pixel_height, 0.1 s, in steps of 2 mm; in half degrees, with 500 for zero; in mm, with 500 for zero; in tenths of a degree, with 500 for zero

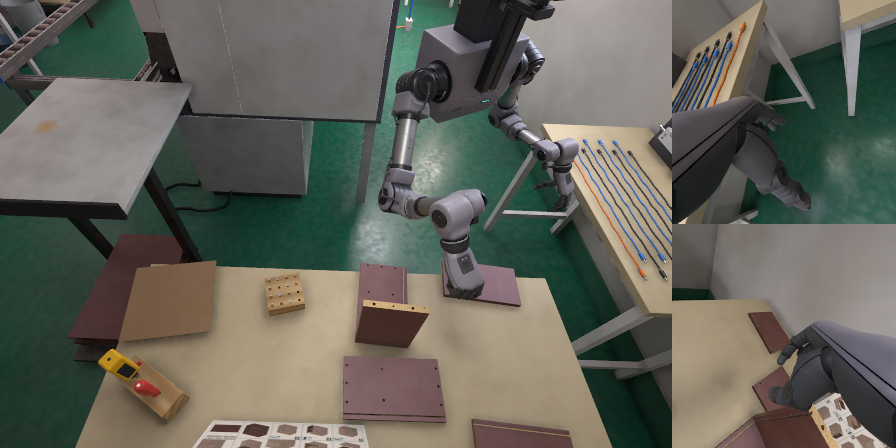R 340 774 395, 2 100 -1, 45 -1 -89, 20, tips 15 22 124, 23 71 126, 5 44 75, -11 40 66, -27 37 60. L 914 1027 946, -12 98 18, -53 -21 82, 96, tips 15 12 123, 26 -103 125, 5 -106 125, -16 -106 122, -40 -102 103. Base. Camera 1855, 3 79 61, 100 -3 0

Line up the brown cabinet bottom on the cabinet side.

R439290539501516501501t500499500i500501500m500500500l500500500 L545197414500500500500t500500500i500498499m500500500r500500500l500500500 B500500500
